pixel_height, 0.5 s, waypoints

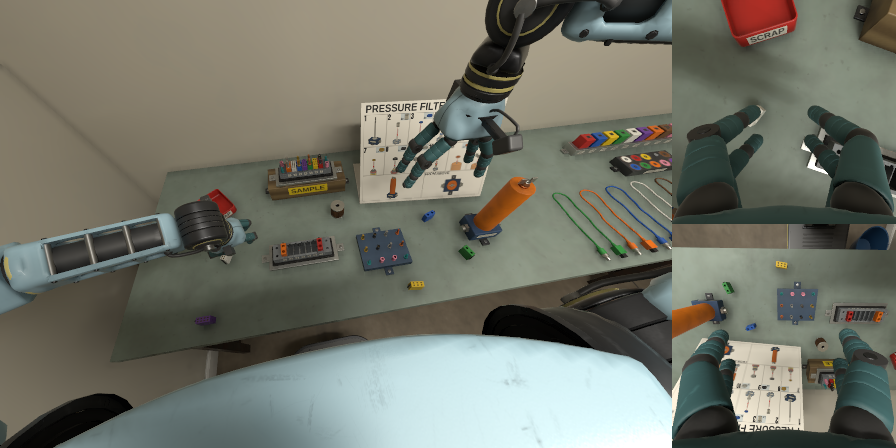R 186 286 292, 0 100 0, -98 0 -19, 112, tips 19 -66 131, 19 66 131, -19 66 131, -19 -66 131. L -267 524 274, -19 92 35, 88 0 48, 48, tips 19 32 131, 19 -32 131, -19 -32 131, -19 32 131. Base. Head -11 58. Camera 616, 0 85 52, 100 0 0

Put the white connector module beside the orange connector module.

R440168329500500500500 L213243089505411507501i500500500m500500500r500500500 B500500500
